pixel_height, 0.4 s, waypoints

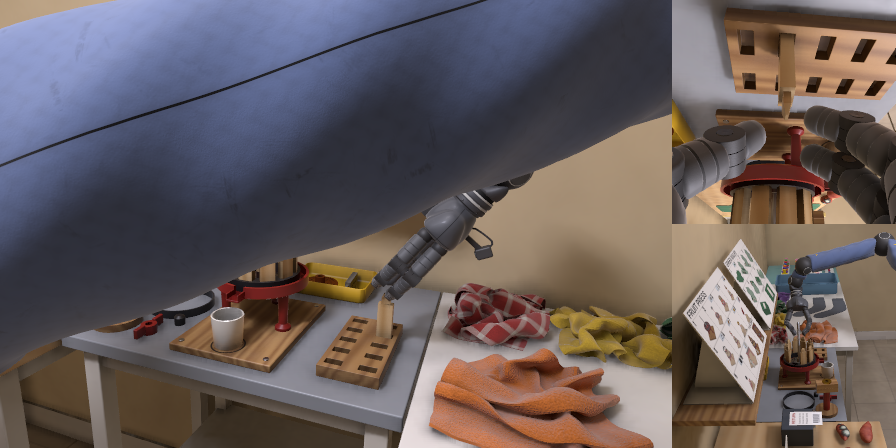R 103 271 714, -60 78 15, -29 -4 -96, 25, tips 0 -25 177, 15 23 178, -15 23 178. Base. Camera 395, 1 24 97, 100 -3 0

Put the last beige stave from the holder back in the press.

R388306075500501500500t500500500i500500500m500500500 B500500500
